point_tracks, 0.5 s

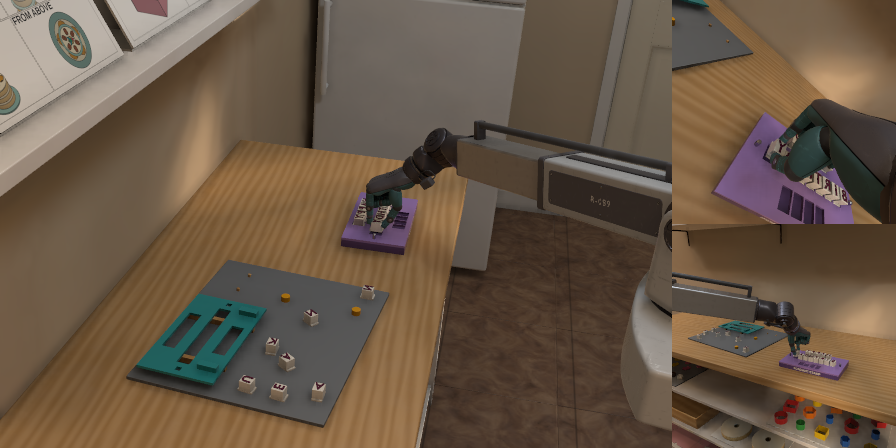R 94 -8 1986, -14 88 46, -97 -22 13, 2, tips 16 31 122, 16 64 123, 7 33 70, -8 28 64, -17 31 56. Base. Camera 1753, 5 -89 -46
0: (385.4, 171.7, 1.931)
1: (381.0, 220.7, 1.984)
2: (371.6, 218.6, 1.987)
3: (0.016, 0.031, 0.122)
4: (0.016, 0.064, 0.123)
5: (0.007, 0.033, 0.070)
6: (-0.008, 0.028, 0.064)
7: (-0.017, 0.031, 0.056)
base: (0.000, 0.000, 0.000)

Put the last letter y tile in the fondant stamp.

0: (385.0, 176.9, 1.937)
1: (380.2, 225.6, 1.990)
2: (371.7, 223.6, 1.993)
3: (0.017, 0.041, 0.120)
4: (0.017, 0.057, 0.122)
5: (0.007, 0.032, 0.070)
6: (-0.008, 0.028, 0.063)
7: (-0.016, 0.030, 0.057)
